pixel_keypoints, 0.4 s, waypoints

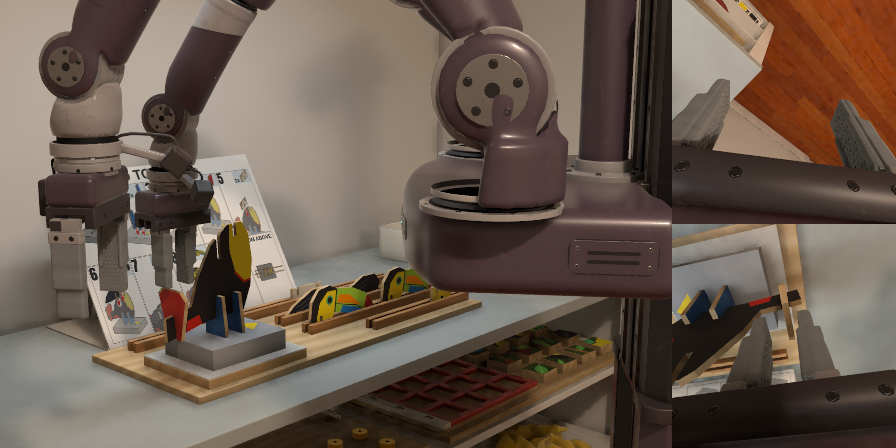R -226 73 1352, -1 98 19, -69 13 -71, 26. L -242 68 967, 0 98 19, -15 18 -97, 94. Base. Camera 1267, 0 -98 -19

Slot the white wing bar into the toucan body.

R330370527351490532313499522 L254422500237622500280579500 B500500500
